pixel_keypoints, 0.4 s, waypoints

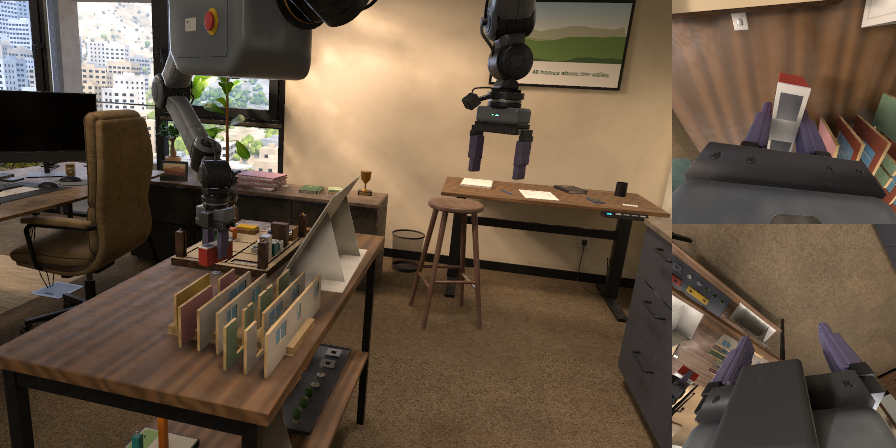R 324 -111 1057, -5 97 25, 63 23 -74, 94. L -317 74 1381, -5 97 25, 87 17 -46, 34. Base. Camera 544, 5 -97 -25

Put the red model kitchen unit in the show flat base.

R665327500 L393455540394520543391517536 B500500500
